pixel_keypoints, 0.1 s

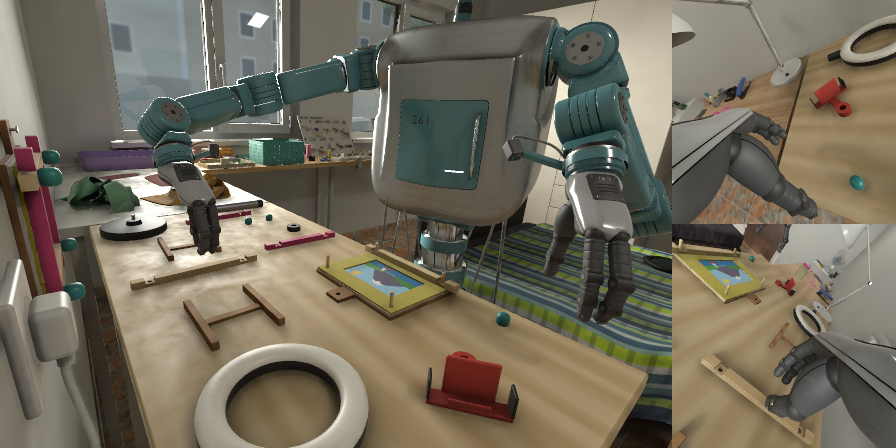R -230 33 597, -2 95 30, 61 25 -75, 26, tips 15 26 124, 24 68 126, 7 67 125. L 284 76 420, -8 94 34, 15 -32 94, 90, tips 15 6 125, 24 -100 125, 6 -99 125. Base. Camera 275, 4 -95 -30

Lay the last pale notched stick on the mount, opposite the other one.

R358429503359526503368538505t500500500i500500500m500499500 L765448500t500500500i500500500m500500500 B500500500
